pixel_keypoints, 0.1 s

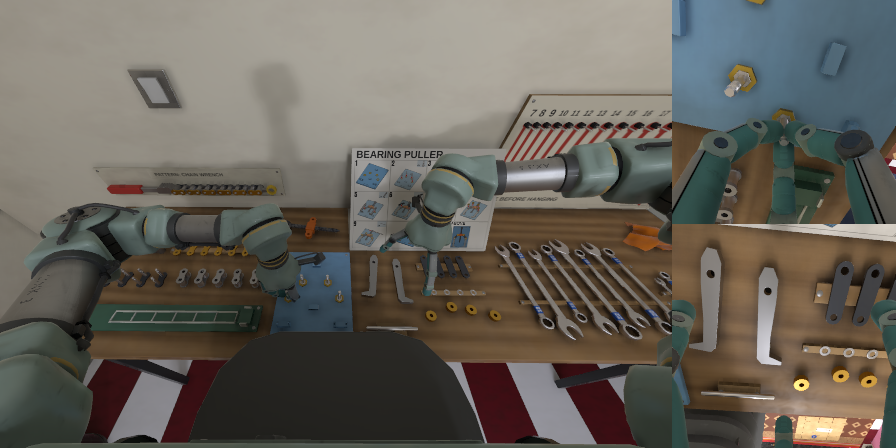R 198 90 558, 0 69 72, 90 32 -30, 142, tips 0 -83 147, 71 41 147, -71 41 147. L -123 169 559, 1 68 73, 69 53 -50, 2, tips 0 9 146, 8 -5 146, -8 -5 146. Base. Head 0 46. Camera 568, 0 -69 -73

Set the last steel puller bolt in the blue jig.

R598502507551536502617568509t500504500i498499500m502499500 L441561501452603504449597497t500493497i491505495m508505495 B500500500
